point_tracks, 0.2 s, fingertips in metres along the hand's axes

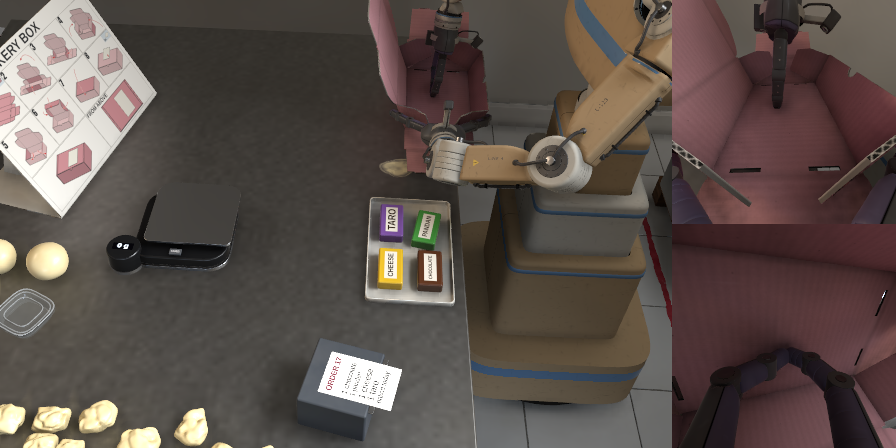R 226 -310 1823, -14 88 45, -2 45 -89, 0, tips 0 -2 143, 0 7 146. L 230 -245 1737, 6 -55 83, 100 6 -4, 126, tips 0 102 126, 0 -103 128. Base. Camera 1114, 2 -69 -72
0: (443.1, 37.9, 1.769)
1: (432.2, 87.8, 1.832)
2: (433.0, 90.4, 1.814)
3 thumb: (0.000, -0.002, 0.143)
4 index: (0.000, 0.007, 0.146)
10: (442.2, 136.5, 1.636)
11: (472.6, 113.4, 1.734)
12: (406.2, 110.0, 1.739)
13 thumb: (0.000, 0.102, 0.126)
14 index: (0.000, -0.103, 0.128)
base: (0.000, 0.000, 0.000)

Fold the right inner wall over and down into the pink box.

0: (443.4, 40.6, 1.773)
1: (432.8, 90.5, 1.836)
2: (433.5, 93.0, 1.818)
3 thumb: (0.000, 0.013, 0.135)
4 index: (0.000, -0.026, 0.126)
10: (442.1, 136.1, 1.636)
11: (472.7, 113.2, 1.734)
12: (406.2, 109.5, 1.739)
13 thumb: (0.000, 0.101, 0.127)
14 index: (0.000, -0.102, 0.129)
